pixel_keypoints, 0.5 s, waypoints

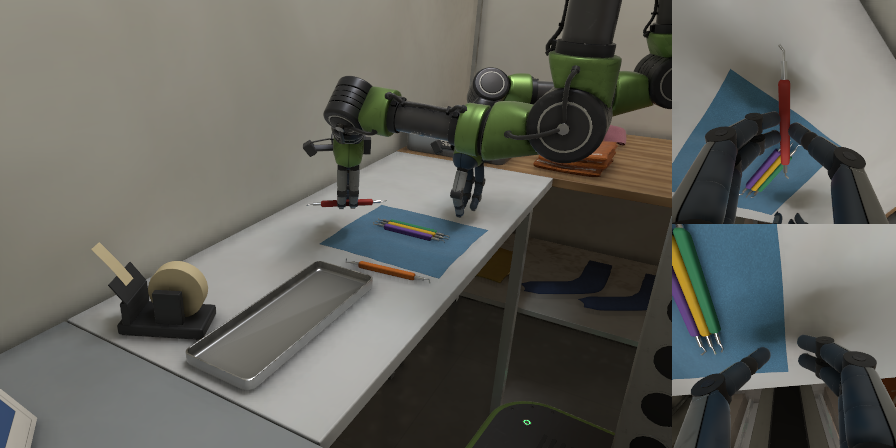R 266 -38 1175, 0 92 39, 55 -33 77, 30, tips 0 -24 146, 12 23 146, -12 23 146. L 22 -50 1131, -1 83 55, 0 -55 83, 7, tips 0 13 145, 12 -12 146, -12 -10 146. Base. Camera 470, 1 -92 -39

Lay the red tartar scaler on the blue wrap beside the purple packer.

R632387501622476502630467498t500500500i500500500m500499500 L550412453560484461555493470t500492497i500505498m500506497 B500500500
